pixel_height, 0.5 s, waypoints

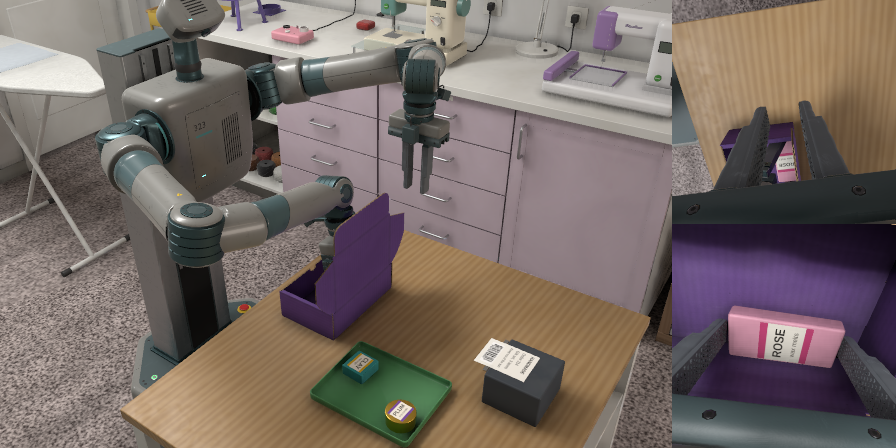R 25 972 1230, 21 97 -16, 60 0 80, 118. L 160 765 1371, -1 100 0, 81 1 -59, 32. Base. Camera 993, -2 53 85, 100 3 0

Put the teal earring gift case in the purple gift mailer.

R359286047500500500499 L415183228500500500500 B500500500
